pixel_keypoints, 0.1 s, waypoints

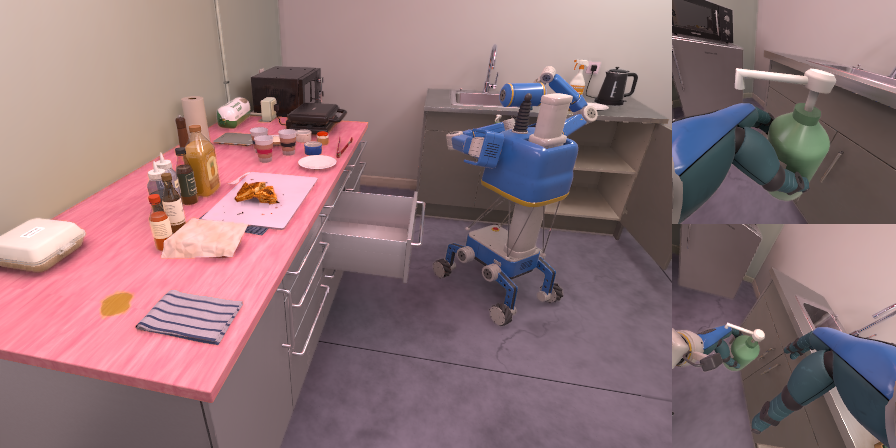R 1125 -708 2503, 0 87 49, -47 -43 77, 96, tips 15 -12 123, 21 106 124, 4 106 125. L 1012 -572 2646, 44 21 87, 83 27 -49, 73, tips 15 -4 125, 21 -93 126, 4 -92 125. Base. Camera 1136, 0 -87 -49

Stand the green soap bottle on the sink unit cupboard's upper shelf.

R689292499693326500677320500 L655353499663365501652363498t504456491i499529498m500515498 B476348385
